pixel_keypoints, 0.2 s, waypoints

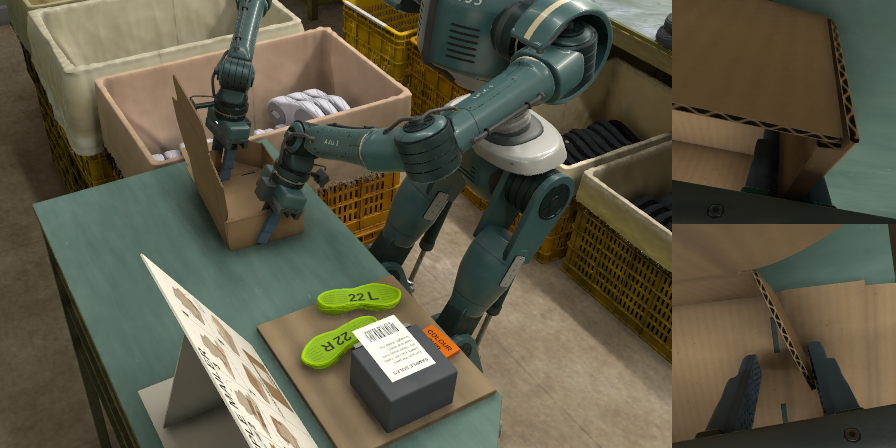R -241 -116 1642, -22 85 49, -50 -53 69, 40. L -141 19 1486, -42 81 40, 42 57 -71, 9. Base. Camera 966, 2 -78 -62

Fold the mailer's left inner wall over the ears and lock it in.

R397347479389438472381419476 L451442505428525504423515501 B500500500
